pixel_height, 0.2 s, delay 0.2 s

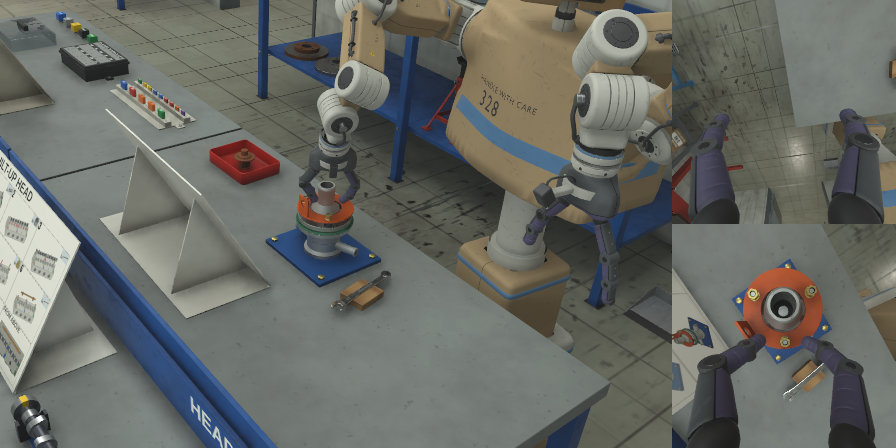R 35 794 1361, -2 95 33, 100 0 5, 41, tips 0 -30 146, 0 28 147. L 350 579 850, 0 100 0, -50 0 87, 126, tips 0 75 146, 0 -74 147. Base. Camera 961, 3 53 85, 100 -6 0

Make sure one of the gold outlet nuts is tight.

R319154222481500499519t500491499i500511499 L566262382500500500500 B500500500
